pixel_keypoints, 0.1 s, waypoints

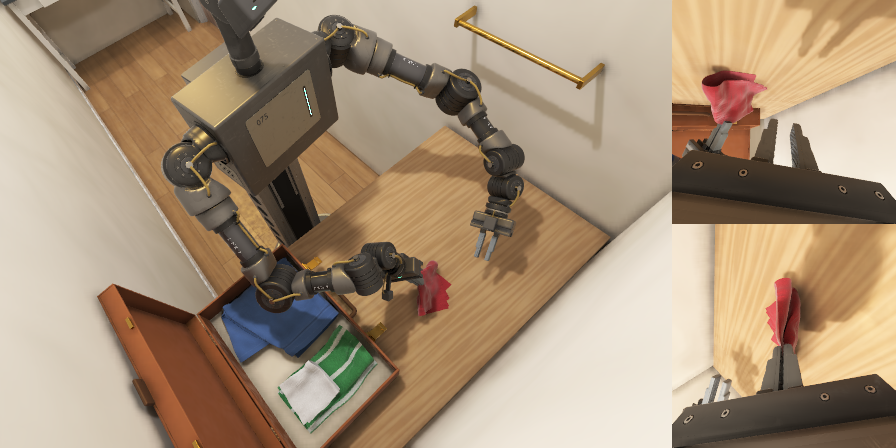R 245 170 1079, 64 42 64, -76 23 61, 2. L 431 91 1066, -27 96 12, 79 29 -55, 19. Base. Camera 1927, -14 -48 -87

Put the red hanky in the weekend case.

R569553459591576468586576462 L656486500651548500638541500 B500500500
